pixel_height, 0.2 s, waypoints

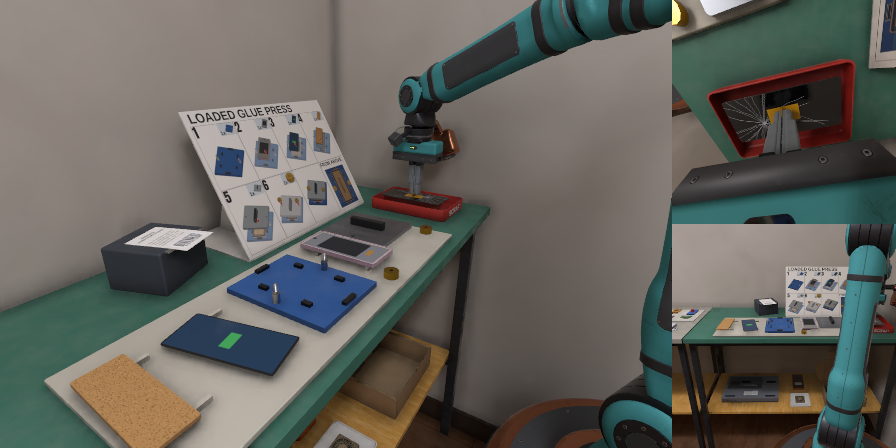R 196 265 928, 0 100 0, -81 0 59, 0. Camera 321, 0 36 93, 100 1 0

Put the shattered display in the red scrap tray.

R413199026500500500501
